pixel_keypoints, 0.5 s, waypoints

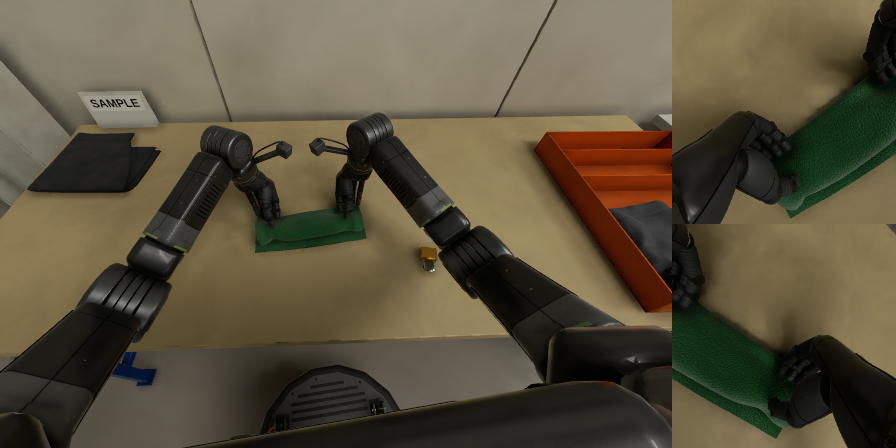R 22 -35 703, -4 92 39, -21 -39 90, 32, tips 15 23 124, 21 70 125, 4 70 125, -12 70 121, -28 72 110. L -158 -15 688, 18 90 40, 3 41 -91, 32, tips 15 -23 124, 21 -70 125, 4 -70 125, -12 -71 122, -27 -72 109. Base. Head -8 52. Camera 586, 0 -59 -81

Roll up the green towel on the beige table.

R510410505511487500505474510t500500500i500500500m500501500r500500500l500500500 L423423505435499500438485510t500500500i500500500m500499500r500500500l500500500 B500500500 E499500
